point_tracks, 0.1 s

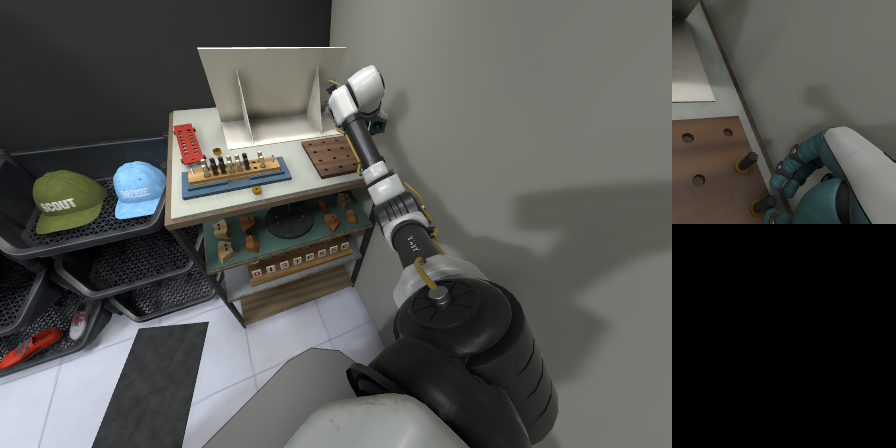R 91 -275 742, -6 60 79, 45 -69 56, 17, tips 15 31 124, 24 63 126, 6 62 126, -10 40 66, -21 39 60. Base. Head -46 45. Camera 456, 9 -64 -76
0: (369.6, 101.3, 0.646)
1: (360.7, 141.9, 0.731)
2: (365.0, 136.4, 0.752)
3: (0.015, 0.031, 0.124)
4: (0.024, 0.063, 0.126)
5: (0.006, 0.062, 0.126)
6: (-0.010, 0.040, 0.066)
7: (-0.021, 0.039, 0.060)
base: (0.000, 0.000, 0.000)
head: (-0.800, 0.779)

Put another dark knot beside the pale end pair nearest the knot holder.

0: (368.9, 105.1, 0.654)
1: (360.5, 144.3, 0.740)
2: (364.1, 139.7, 0.758)
3: (0.015, 0.036, 0.124)
4: (0.024, 0.057, 0.126)
5: (0.006, 0.056, 0.126)
6: (-0.010, 0.040, 0.065)
7: (-0.021, 0.040, 0.059)
